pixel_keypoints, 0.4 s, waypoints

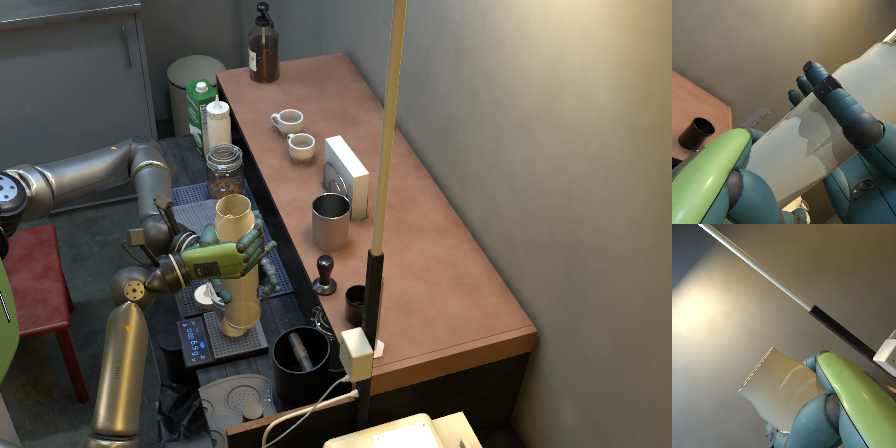R -142 -12 1358, 43 -67 61, 90 24 -37, 13, tips 17 24 121, 22 58 121, 4 47 123, -12 50 119, -28 88 110. L -151 111 1377, 37 67 -64, -93 28 -25, 59, tips 15 -14 124, 21 -95 125, 4 -81 125, -12 -78 121, -28 -104 102. Camera 2243, 3 -74 -67

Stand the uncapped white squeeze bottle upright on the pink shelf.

R376563500408485498419489502t506553472i497479491m502485492r500498499l500500500 L390525500389607501430588499t500497500m500508500r500507500l500500500
